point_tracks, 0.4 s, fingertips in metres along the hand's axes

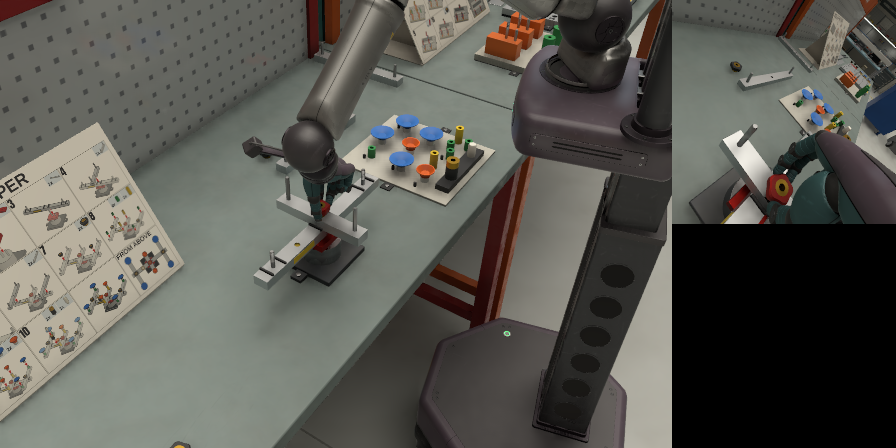R -27 -32 1242, -1 76 66, 26 -63 73, 26, tips 14 24 124, 24 66 126, 6 65 125, -10 43 56, -22 42 51. Base. Camera 909, 0 -76 -65
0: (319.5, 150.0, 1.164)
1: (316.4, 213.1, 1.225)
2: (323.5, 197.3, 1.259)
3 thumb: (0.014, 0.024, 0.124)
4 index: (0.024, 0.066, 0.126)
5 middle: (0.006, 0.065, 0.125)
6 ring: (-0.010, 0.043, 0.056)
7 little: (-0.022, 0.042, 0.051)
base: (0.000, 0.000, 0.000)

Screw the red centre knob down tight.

0: (318.4, 150.3, 1.163)
1: (310.4, 213.3, 1.225)
2: (328.9, 198.1, 1.257)
3 thumb: (0.014, 0.019, 0.124)
4 index: (0.024, 0.070, 0.126)
5 middle: (0.006, 0.070, 0.125)
6 ring: (-0.011, 0.042, 0.056)
7 little: (-0.021, 0.042, 0.051)
